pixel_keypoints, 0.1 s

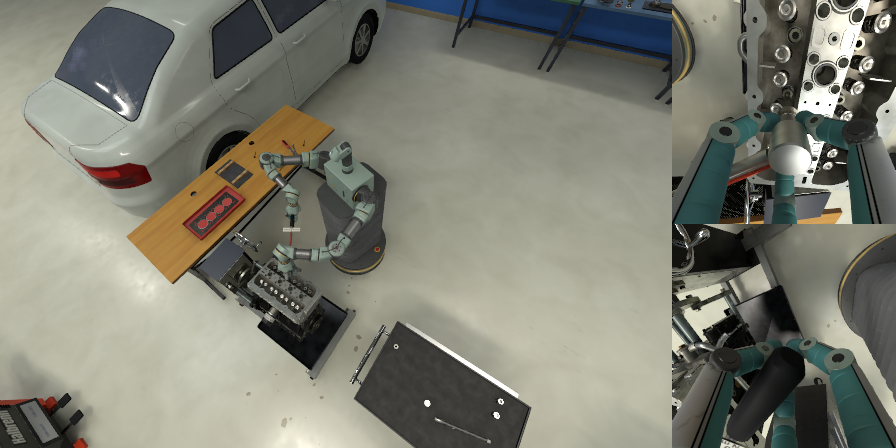R -286 -34 1888, -10 61 79, 99 4 10, 5, tips 0 -10 147, 9 5 147, -8 6 147. L -277 289 1636, 0 61 79, 3 79 -61, 15, tips 0 21 146, 12 -5 146, -11 -6 145. Base. Camera 2515, -9 -49 -87

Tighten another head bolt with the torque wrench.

R457475502456492502458492501t500503499i500500499m501495499 L449558502452579498452567505t501466477i470526469m527522476 B500500500
